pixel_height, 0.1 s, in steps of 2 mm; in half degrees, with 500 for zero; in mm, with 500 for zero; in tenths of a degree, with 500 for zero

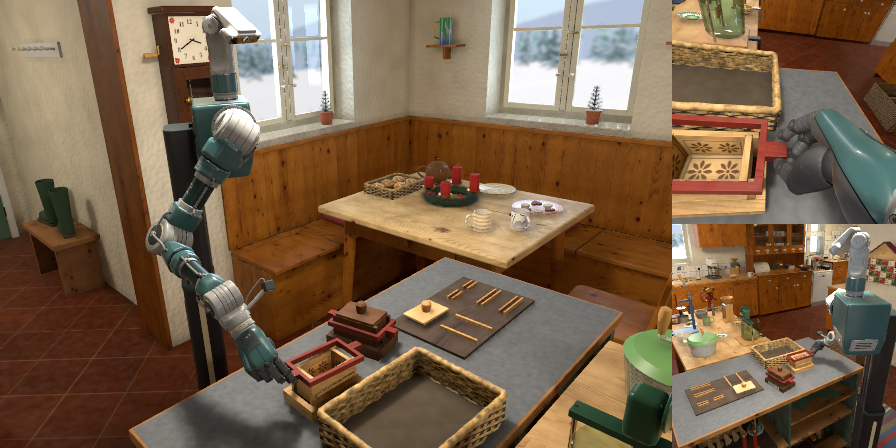R -146 730 986, 43 89 16, 36 -1 -93, 0, tips 17 45 121, 27 73 127, 5 45 119, -10 43 56, -22 42 51. Base. Camera 1632, -1 35 94, 100 4 0

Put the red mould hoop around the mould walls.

R284377448501496498500t506531481i491455479m501512507r500499500l501500500 B500500500
